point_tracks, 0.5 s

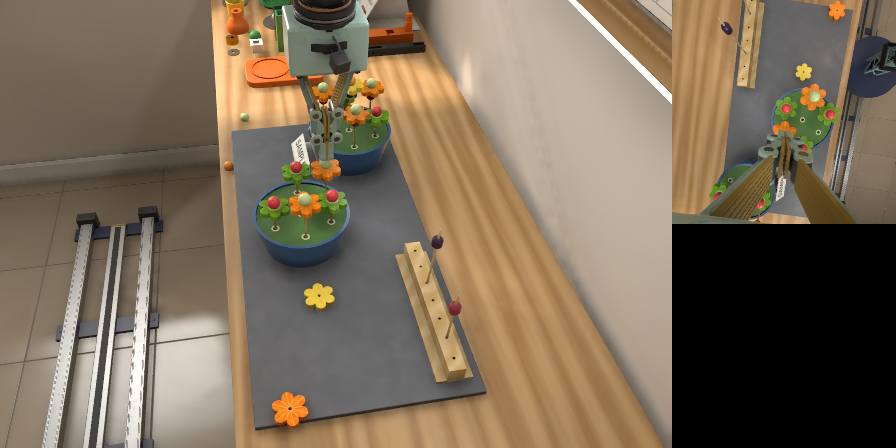R -18 -136 1036, -1 70 71, -98 12 -13, 0. Camera 1648, 1 -70 -71
0: (324.1, 84.6, 0.951)
1: (330.1, 144.1, 1.037)
2: (318.7, 145.3, 1.035)

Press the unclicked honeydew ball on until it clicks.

0: (324.3, 92.3, 0.960)
1: (330.2, 150.8, 1.046)
2: (318.9, 151.9, 1.043)
